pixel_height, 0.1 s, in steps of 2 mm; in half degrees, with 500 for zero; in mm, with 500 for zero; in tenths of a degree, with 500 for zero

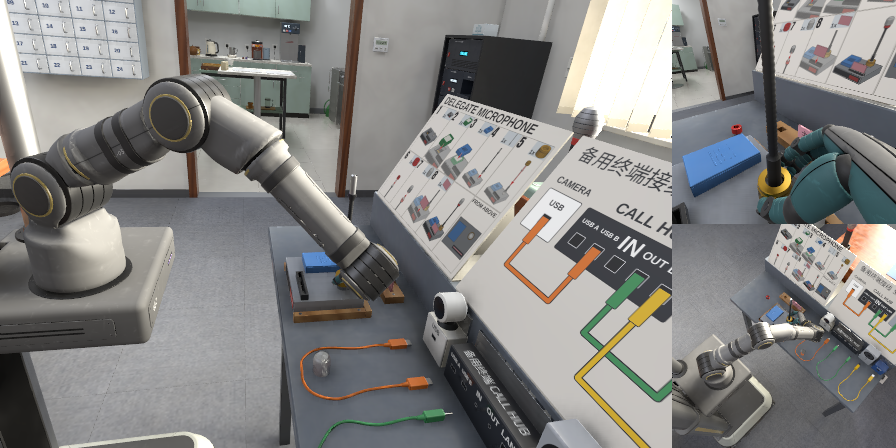R 49 406 643, -48 71 52, 73 0 68, 26, tips 13 20 104, 21 57 106, 5 59 105. Base. Camera 1266, 3 42 91, 100 -8 0

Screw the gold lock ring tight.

R343277430499534501485t501512497i499491498m500493498
